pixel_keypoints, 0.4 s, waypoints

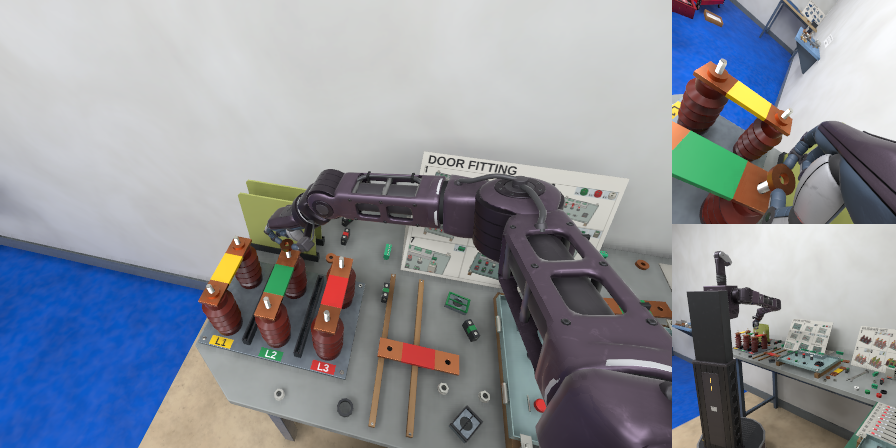R -100 46 678, 0 66 75, -90 -33 29, 13, tips 13 21 91, 14 56 92, 5 38 53, -9 36 47, -18 35 43. Base. Head -9 49. Camera 716, 0 -66 -75

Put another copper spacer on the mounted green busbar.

R444478514456539515447534509t499505498i501492496m500500500r500500500l501499501
